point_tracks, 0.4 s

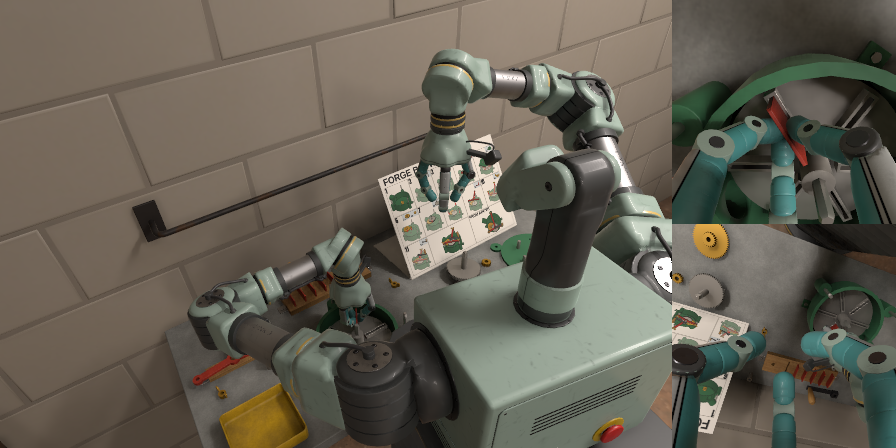R 212 -51 858, 10 80 59, -94 26 -20, 31, tips 0 -24 147, 20 12 147, -20 12 147. L 47 230 1065, 14 74 66, 99 -12 -8, 0, tips 0 10 146, 6 -4 146, -5 -4 146. Base. Camera 876, -10 -80 -59
0: (445.4, 142.2, 0.788)
1: (453.8, 194.2, 0.863)
2: (430.6, 200.8, 0.853)
3: (0.000, -0.024, 0.147)
4: (0.020, 0.012, 0.147)
5: (-0.020, 0.012, 0.147)
10: (348.1, 285.2, 0.985)
11: (358.1, 316.2, 1.064)
12: (349.9, 317.0, 1.066)
13: (0.000, 0.010, 0.146)
14: (0.006, -0.004, 0.146)
15: (-0.005, -0.004, 0.146)
base: (0.000, 0.000, 0.000)

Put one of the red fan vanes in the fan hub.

0: (445.3, 142.2, 0.788)
1: (453.9, 194.2, 0.863)
2: (430.4, 200.8, 0.853)
3: (0.000, -0.024, 0.146)
4: (0.021, 0.012, 0.147)
5: (-0.021, 0.012, 0.147)
10: (348.2, 285.2, 0.985)
11: (359.1, 316.1, 1.064)
12: (348.9, 317.1, 1.066)
13: (0.000, 0.013, 0.147)
14: (0.008, -0.006, 0.146)
15: (-0.008, -0.006, 0.146)
